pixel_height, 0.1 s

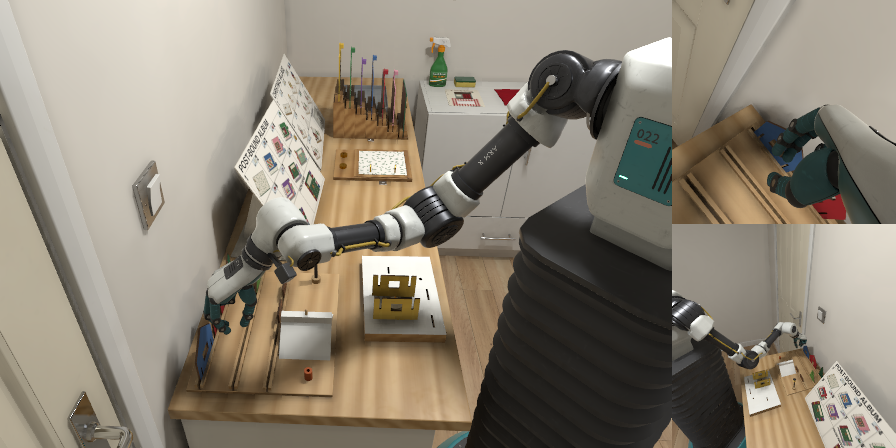R -188 686 659, -1 100 0, -95 -1 -31, 18, tips 15 30 124, 24 63 125, 7 64 126, -10 41 66, -21 39 59. Base. Camera 810, 0 57 82, 100 0 0

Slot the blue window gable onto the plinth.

R215321126500520500500t500500500m501499500r500500500l500500500 B500500500
